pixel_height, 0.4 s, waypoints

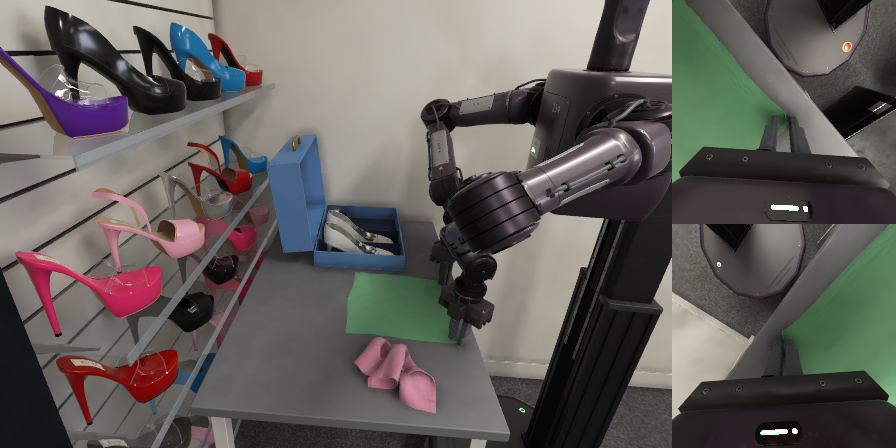R 331 615 957, -3 100 -2, -78 -4 -62, 4. L 302 616 714, -3 100 3, 62 4 -78, 15. Base. Camera 629, 1 42 91, 100 -2 0

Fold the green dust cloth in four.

R443280012500501499502 L456336011499500499485 B500500500
